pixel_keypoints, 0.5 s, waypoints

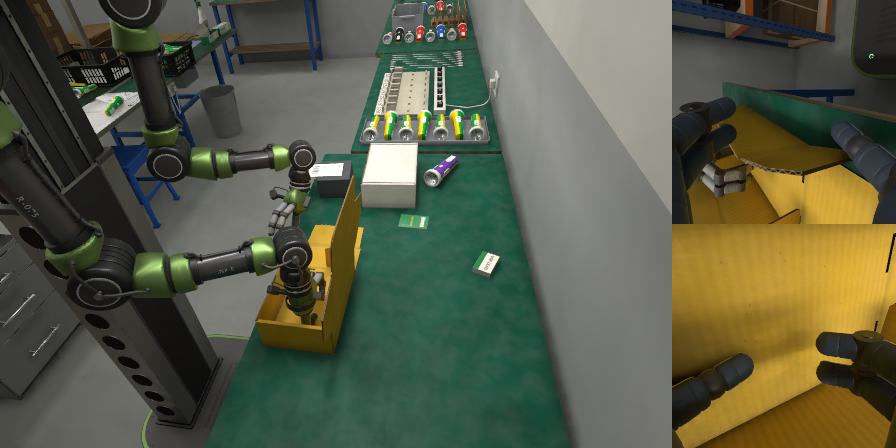R -46 199 1002, 23 37 90, 12 -93 35, 42, tips 0 -30 129, 12 30 131, -12 30 130. L -150 37 1138, -32 91 -27, 24 35 90, 73, tips 0 46 145, 12 -44 147, -12 -45 147. Base. Camera 796, -11 -77 -63

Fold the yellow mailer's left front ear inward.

R467609506478647503483599508t500480505i500500500m500500500 L475464491474533484464514476t500500500i500500500m500500500 B500500500
